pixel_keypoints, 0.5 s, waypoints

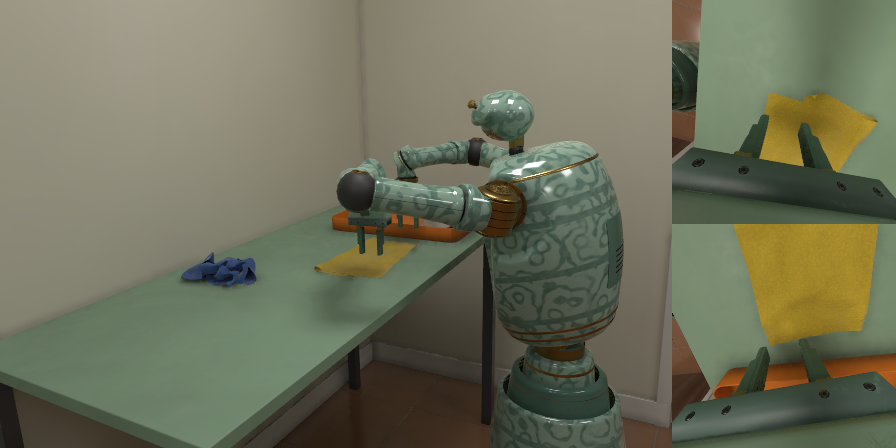R 234 -1 1929, 6 97 25, -91 -6 42, 42. L 97 72 1658, 5 97 24, -90 -6 43, 42. Base. Camera 548, -5 -97 -24

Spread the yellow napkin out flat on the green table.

R571447501581502501563500501 L533478501525540501545542500 B500500500
